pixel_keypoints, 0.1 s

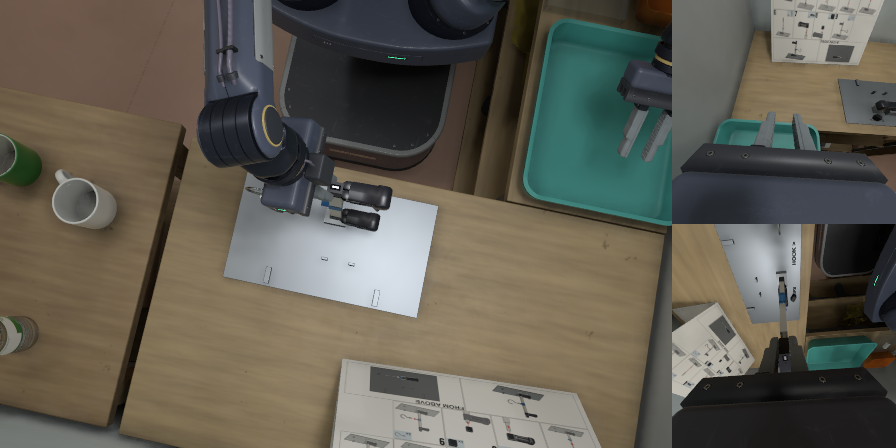R -15 -51 820, 37 20 91, 21 -97 12, 14. L 444 -110 886, -16 82 54, -98 -21 3, 24. Base. Camera 1104, 0 -12 -99

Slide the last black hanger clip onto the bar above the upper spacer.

R449409518487456516490435514 L835271500 B500500500
